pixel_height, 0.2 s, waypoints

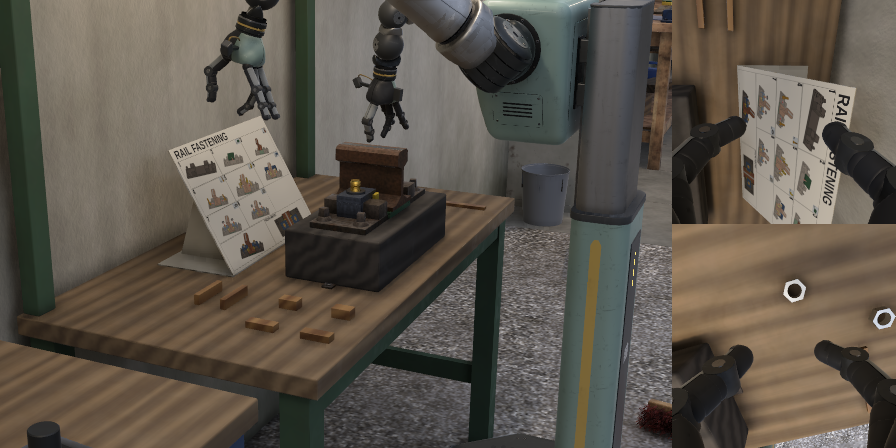R 110 549 2554, -10 99 9, 60 -1 80, 43, tips 0 -31 145, 23 101 131, 0 29 147, -23 100 132. L -219 371 2028, -32 95 0, -86 -29 41, 54, tips 0 37 145, 23 -102 129, 0 -35 146, -23 -100 131. Base. Camera 752, 0 30 95, 100 0 0

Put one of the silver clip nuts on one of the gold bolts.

R376151152501516502501t500500500i500503497r500503497 L227100381500500500499t500500500i500500500m500500500r500497497 B500500500
